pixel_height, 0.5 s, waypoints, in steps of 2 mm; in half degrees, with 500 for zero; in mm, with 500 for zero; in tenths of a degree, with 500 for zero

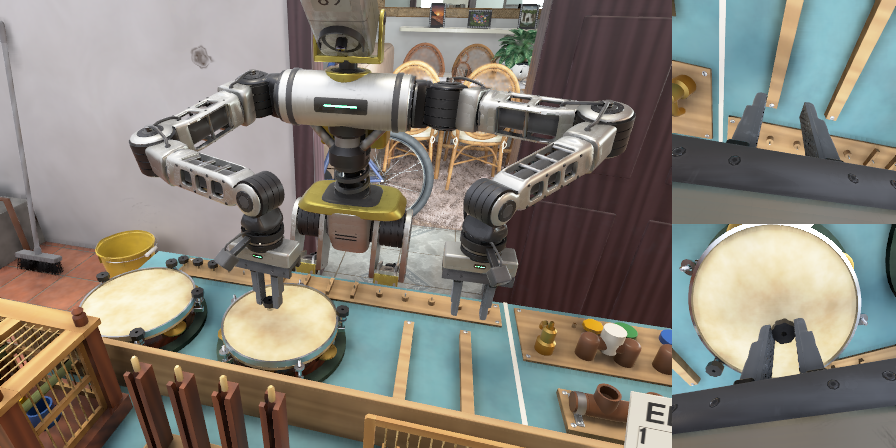R -119 484 597, 0 100 1, -94 0 34, 22. L 235 484 570, 0 100 0, -97 0 24, 37. Base. Camera 1398, 0 48 88, 100 0 0

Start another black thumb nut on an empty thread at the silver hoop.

R294334457499424500478 L468308457500500500500 B500500500
